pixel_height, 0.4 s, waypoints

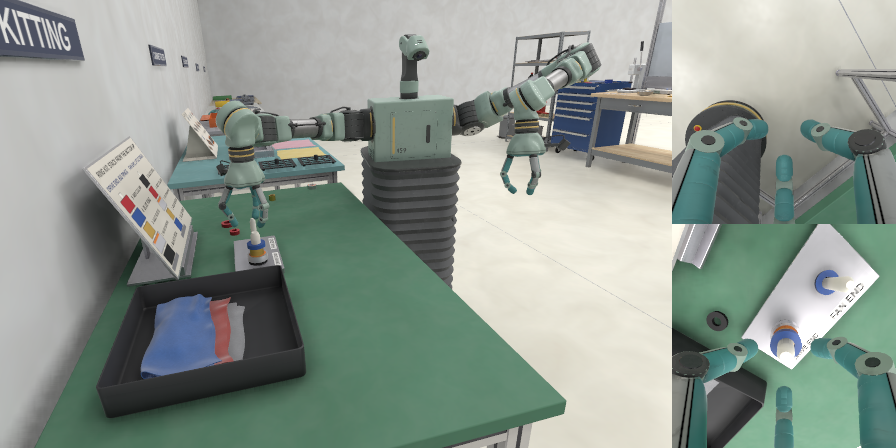R -232 349 948, -1 100 0, 93 1 36, 59, tips 0 -37 147, 33 19 147, -32 19 146. L 501 342 1072, 1 99 -17, 6 -17 -98, 38, tips 0 27 146, 23 -13 146, -23 -13 146. Base. Camera 481, -2 37 93, 100 5 0

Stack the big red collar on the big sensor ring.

R237200137500491499501t500500500i500500500m500500500 L524188140500500500499t500501500i500500500m500500500 B500500500
